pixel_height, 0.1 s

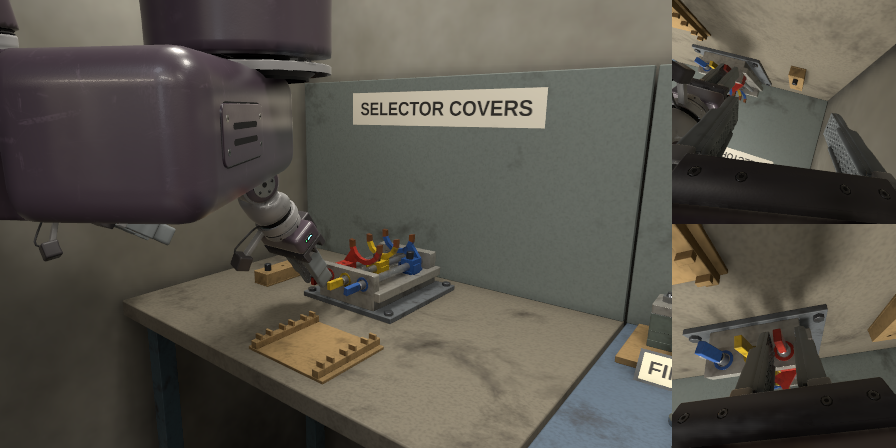R -37 285 841, 39 81 44, -74 0 67, 24. L -304 200 820, 71 53 46, -61 12 79, 94. Camera 345, 0 22 97, 100 1 0

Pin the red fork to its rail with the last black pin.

R316275059 L153231145
